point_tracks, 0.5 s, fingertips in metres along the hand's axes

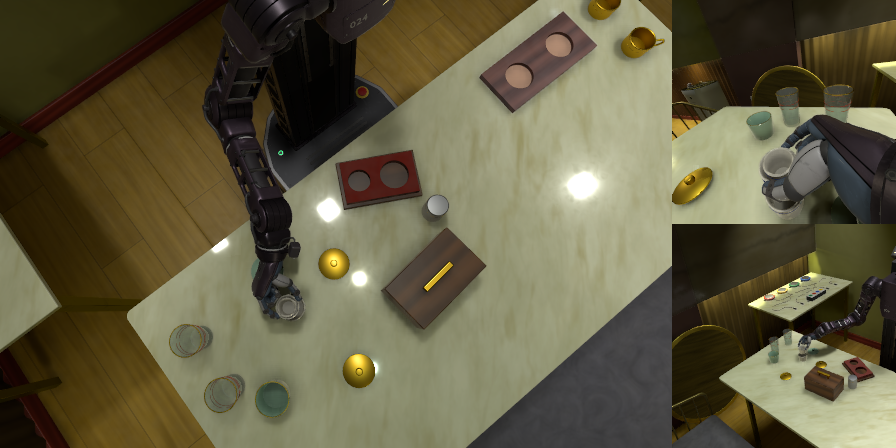R -105 172 933, 50 70 51, -77 63 -9, 29, tips 13 10 105, 13 66 105, 5 37 53, -9 36 47, -18 35 43. Base. Camera 1043, -1 -19 -98
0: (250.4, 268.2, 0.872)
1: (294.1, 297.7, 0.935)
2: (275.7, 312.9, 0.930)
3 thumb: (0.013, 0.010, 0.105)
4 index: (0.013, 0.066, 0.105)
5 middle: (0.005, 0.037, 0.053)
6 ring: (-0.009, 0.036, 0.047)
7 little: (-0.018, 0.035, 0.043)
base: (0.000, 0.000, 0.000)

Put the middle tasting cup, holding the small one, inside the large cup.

0: (252.3, 269.3, 0.891)
1: (292.8, 300.0, 0.953)
2: (280.4, 310.3, 0.950)
3 thumb: (0.014, 0.024, 0.103)
4 index: (0.015, 0.052, 0.103)
7 little: (-0.018, 0.035, 0.042)
